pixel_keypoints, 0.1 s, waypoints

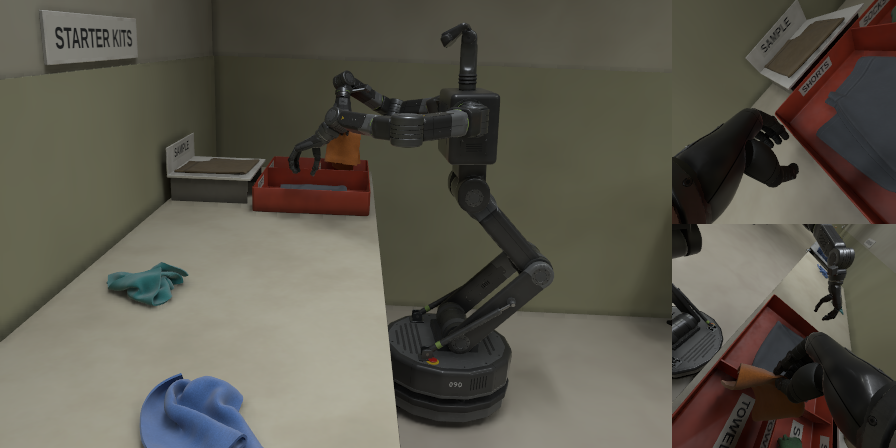R 38 -374 2477, -3 96 29, -3 29 -96, 0, tips 12 36 124, 23 50 126, 1 51 126, -13 48 122, -28 49 109. L -107 -185 2111, -11 94 32, 94 21 -28, 40, tips 15 -19 124, 21 -74 125, 4 -74 125, -13 -75 122, -27 -77 109. Base. Camera 602, 4 -96 -29

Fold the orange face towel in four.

R509318472508363476508364476t506533484i496480491m503489494r500501500l500500500 L472368500477421499460417501t500500500i500499500m500499500r500500499l500500500 B500500500
